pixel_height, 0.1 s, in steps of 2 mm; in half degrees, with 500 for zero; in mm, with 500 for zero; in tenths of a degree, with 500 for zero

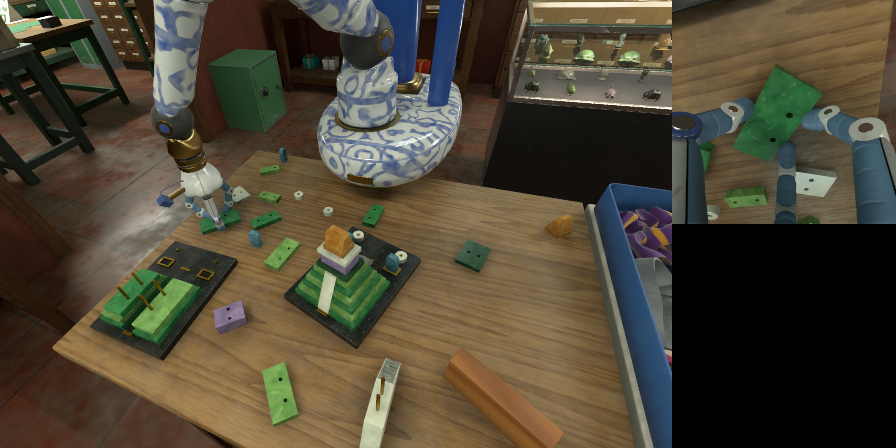R -325 502 575, 1 100 1, -43 -1 90, 43, tips 0 -38 146, 19 15 144, -21 16 144. Base. Camera 1318, -5 69 72, 100 7 0

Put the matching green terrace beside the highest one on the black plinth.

R211213419499494500485t500515496i497488497m502489498 B500500500
